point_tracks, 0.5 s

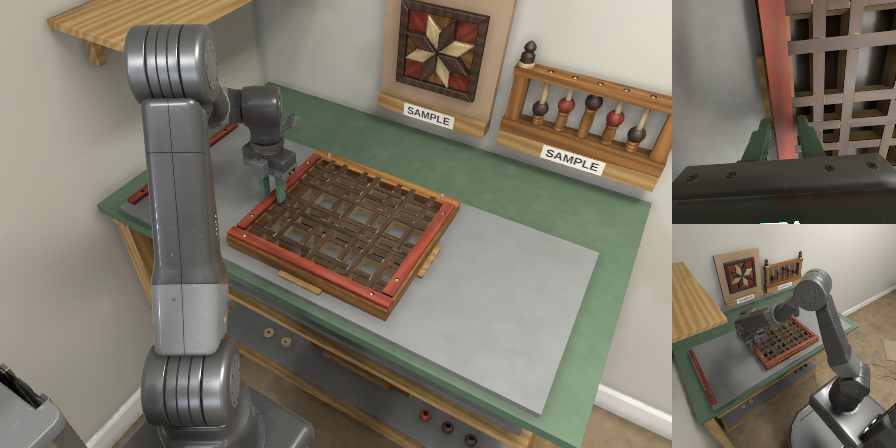R -140 -69 1203, 1 72 69, 85 36 -39, 32. Base. Camera 1661, -1 -72 -69
0: (267.5, 148.4, 1.120)
1: (263.3, 188.3, 1.213)
2: (281.9, 196.1, 1.193)
base: (0.000, 0.000, 0.000)

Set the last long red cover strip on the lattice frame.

0: (265.0, 143.3, 1.112)
1: (261.0, 183.9, 1.205)
2: (279.7, 191.7, 1.185)
